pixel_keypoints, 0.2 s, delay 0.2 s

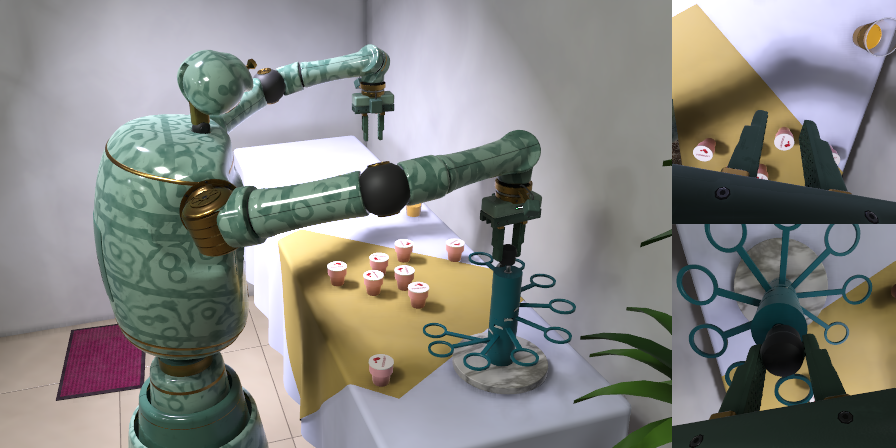R 340 56 1402, 1 90 43, -91 19 -37, 34. L 104 -248 1982, 2 91 42, 98 -10 16, 30. Base. Camera 928, -2 -90 -43

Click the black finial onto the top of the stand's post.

R675459501674539497665543505 L536305500 B500500500
